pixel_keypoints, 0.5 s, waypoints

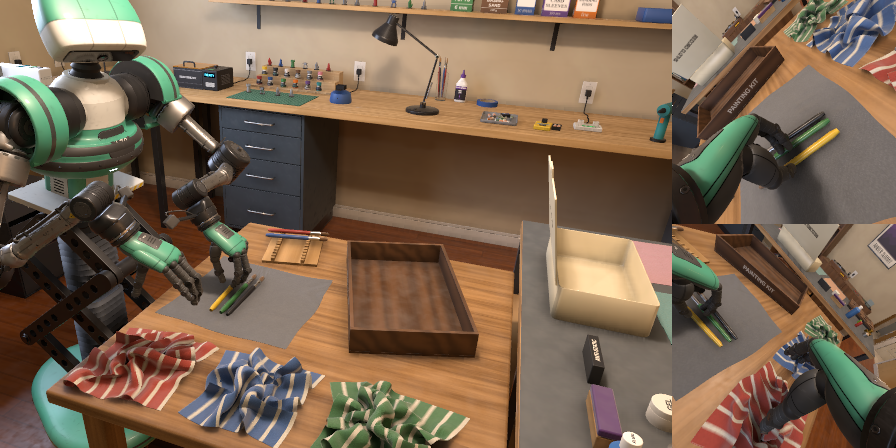R -329 132 1005, -4 90 43, 100 3 2, 96, tips 15 -12 123, 21 106 124, 4 106 125, -13 107 122, -28 104 102. L -255 133 1238, -5 91 41, -94 -18 29, 20, tips 15 -29 125, 24 -63 125, 6 -65 125, -10 -42 58, -21 -41 53. Base. Camera 1425, 4 -91 -42

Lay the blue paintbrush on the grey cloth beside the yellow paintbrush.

R324518501301599501361601500 L403481518398545522412553514t500500500r500502505l501503505 B500501500
